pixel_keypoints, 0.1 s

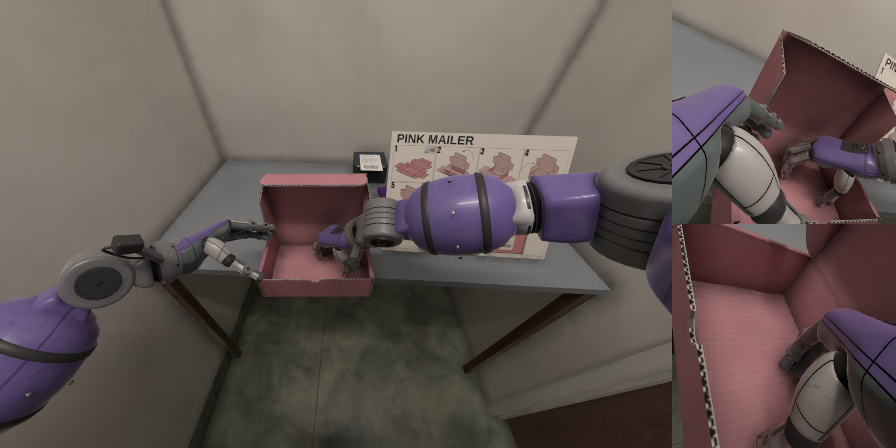R -9 98 560, 0 72 70, -75 -46 47, 63, tips 14 6 124, 21 83 125, 4 83 125, -13 85 122. L -139 50 431, 89 31 33, 4 66 -75, 96, tips 15 13 123, 21 -107 124, 4 -106 125, -13 -107 121. Base. Head 4 44. Camera 475, 0 -72 -69

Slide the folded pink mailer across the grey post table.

R496517526507577527488555514t501504501i501500500m500500501r500500500 L360509507421574506433507505i500501500m500500499r500500500
